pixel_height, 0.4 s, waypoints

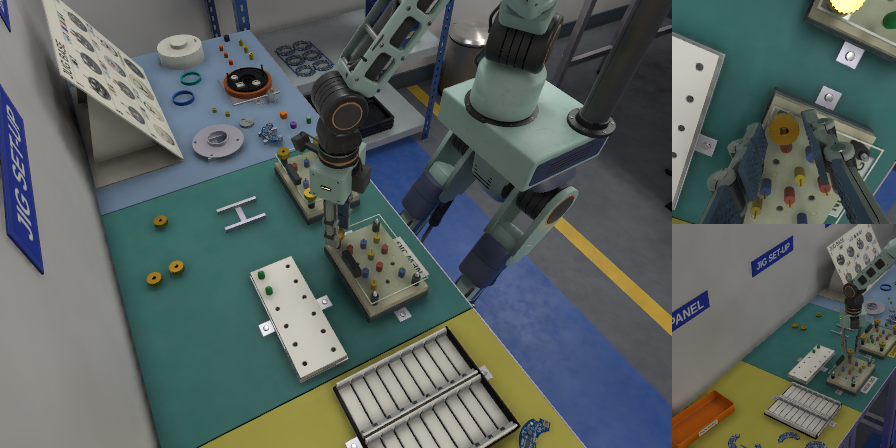R 5 668 549, 0 100 0, 41 0 91, 37. Base. Camera 756, 0 77 64, 100 0 0

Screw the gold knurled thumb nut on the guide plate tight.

R337227087499403500500 B500500500
